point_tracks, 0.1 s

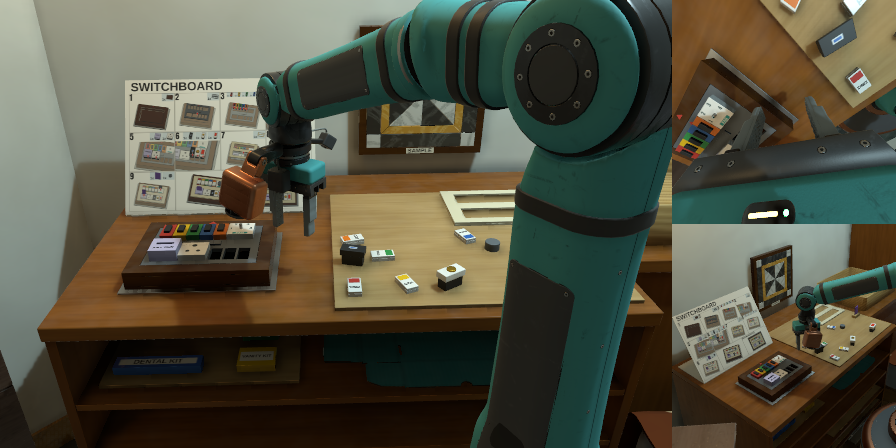R -75 -1 979, 0 89 46, 85 24 -47, 57. Camera 1318, -1 -89 -46
0: (289.8, 158.5, 0.924)
1: (275.1, 217.3, 0.997)
2: (310.3, 227.9, 0.960)

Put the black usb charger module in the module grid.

0: (329.1, 160.0, 0.929)
1: (310.0, 220.9, 0.995)
2: (350.9, 226.7, 0.972)
